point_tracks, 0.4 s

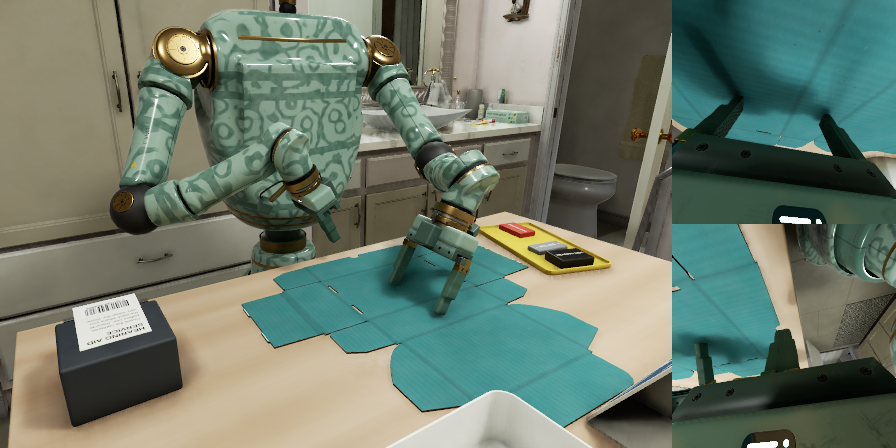R -6 22 903, 41 75 51, -51 -28 82, 0. L 137 113 752, -41 91 6, 51 28 -82, 107. Base. Camera 372, 0 -94 -33
0: (305.7, 186.7, 0.841)
1: (334.5, 235.5, 0.895)
2: (329.6, 232.5, 0.911)
10: (446.4, 225.5, 0.744)
11: (442.7, 306.8, 0.700)
12: (393.2, 276.2, 0.804)
base: (0.000, 0.000, 0.000)

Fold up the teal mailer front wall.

0: (303.4, 204.5, 0.863)
1: (331.6, 251.0, 0.916)
2: (326.8, 247.8, 0.933)
10: (445.4, 230.5, 0.747)
11: (442.0, 312.0, 0.704)
12: (392.6, 280.6, 0.807)
